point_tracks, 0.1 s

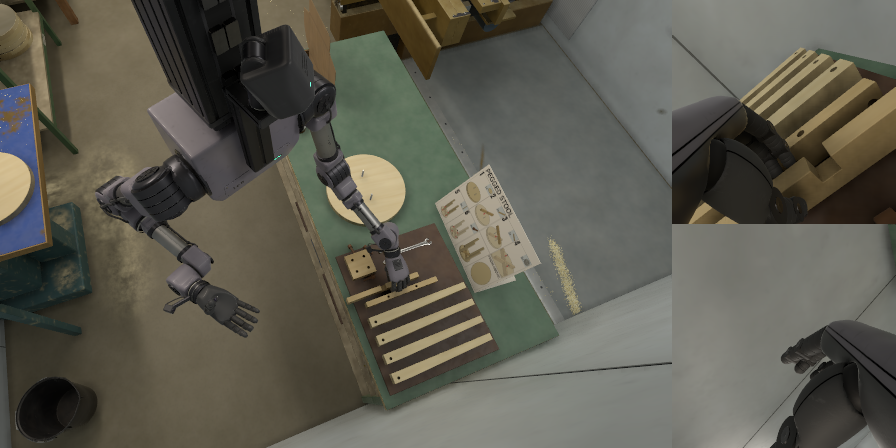R -262 228 968, 53 -7 -84, 65 67 36, 96, tips 15 -12 123, 26 105 124, 5 106 125, -16 106 122, -40 102 103. L 219 234 1548, 4 59 81, -31 -76 56, 27, tips 15 -26 125, 22 -68 125, 5 -67 125, -13 -69 122, -33 -69 109. Base. Camera 2409, 5 -40 -92
0: (214.9, 310.1, 1.069)
1: (210.3, 301.9, 0.947)
2: (245.7, 329.5, 0.989)
3: (0.015, -0.012, 0.123)
4: (0.026, 0.105, 0.124)
5: (0.005, 0.106, 0.125)
6: (-0.016, 0.106, 0.122)
7: (-0.040, 0.102, 0.103)
10: (393.3, 267.5, 1.451)
11: (388.4, 277.5, 1.561)
12: (393.1, 287.7, 1.535)
13: (0.015, -0.026, 0.125)
14: (0.022, -0.068, 0.125)
15: (0.005, -0.067, 0.125)
16: (-0.013, -0.069, 0.122)
17: (-0.033, -0.069, 0.109)
base: (0.000, 0.000, 0.000)

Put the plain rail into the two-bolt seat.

0: (214.8, 310.2, 1.069)
1: (210.3, 302.0, 0.947)
2: (245.6, 329.6, 0.989)
10: (392.6, 268.1, 1.457)
11: (387.7, 277.9, 1.568)
12: (392.4, 288.2, 1.541)
13: (0.014, -0.026, 0.124)
15: (0.005, -0.069, 0.126)
